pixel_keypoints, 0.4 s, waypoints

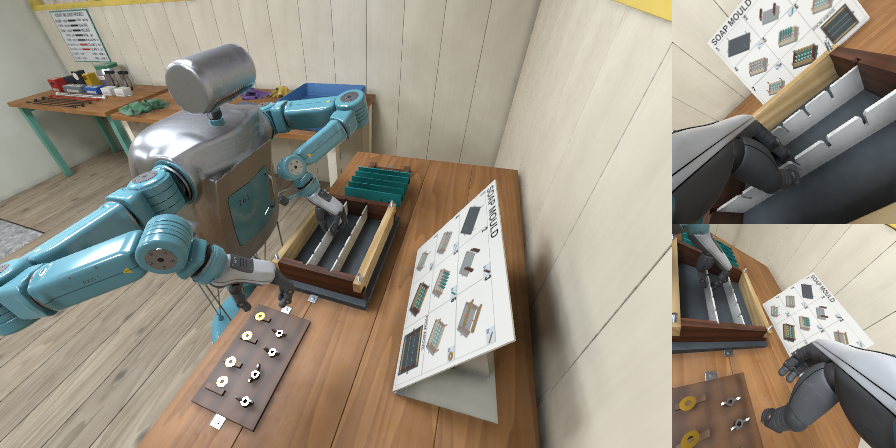R -140 151 607, 7 78 63, 97 -19 13, 52, tips 15 13 124, 21 80 125, 4 80 125. L -14 19 940, 5 77 63, -97 -11 21, 8, tips 15 -33 125, 21 -53 126, 4 -58 124. Base. Camera 660, -7 -78 -63

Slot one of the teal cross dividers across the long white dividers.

R413549499407620499447607500t500500500i500500500m500500500 L492458498488506500501507497t500505499i500487499m500493501 B500500500
